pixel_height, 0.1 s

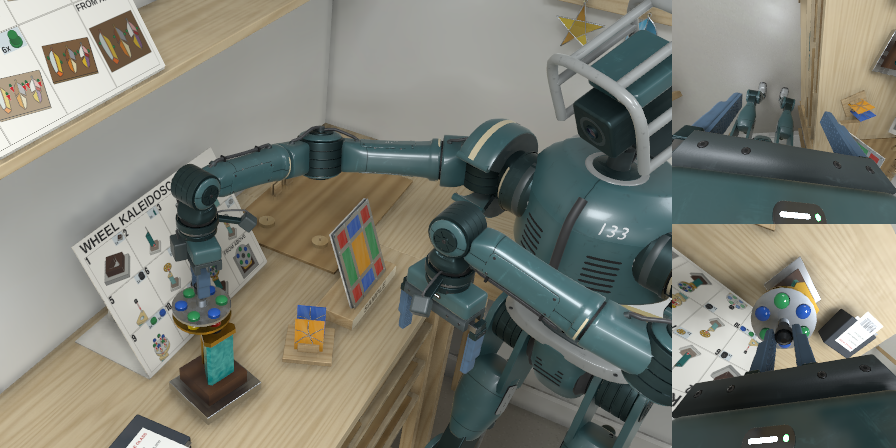R -182 899 1012, -1 100 1, 42 1 -91, 24. L 198 807 809, 0 100 0, -69 0 72, 110. Base. Camera 1145, 4 60 80, 100 -6 0

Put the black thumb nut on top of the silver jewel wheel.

R200286242500499500476 L435339339 B500500500
